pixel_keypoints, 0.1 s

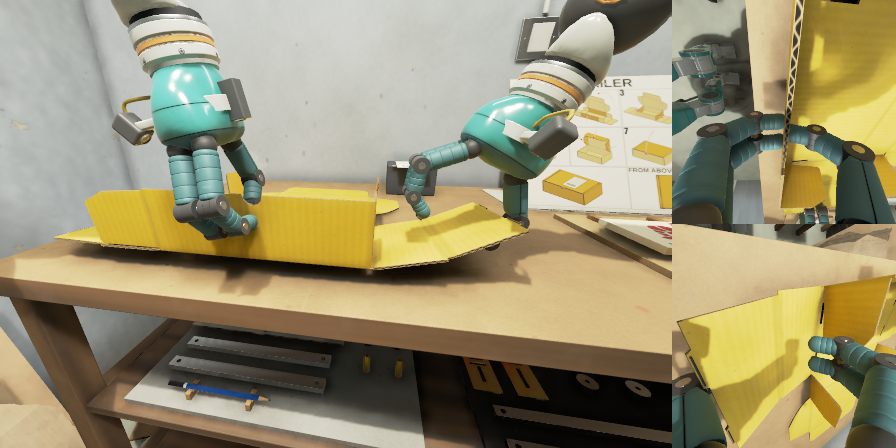R 122 5 304, -48 80 37, -87 -50 -4, 49, tips 0 -35 130, 12 31 130, -12 32 130. L -94 6 269, 21 91 36, 14 -39 91, 0, tips 0 9 129, 12 -6 130, -12 -6 130. Base. Head 10 20. Camera 157, 0 -94 -34

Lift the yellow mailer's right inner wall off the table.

R648308472607485474557447480t500503499i500499500m500501500 L367357527416524523407537525t500482487i500517489m500514490 B500500500
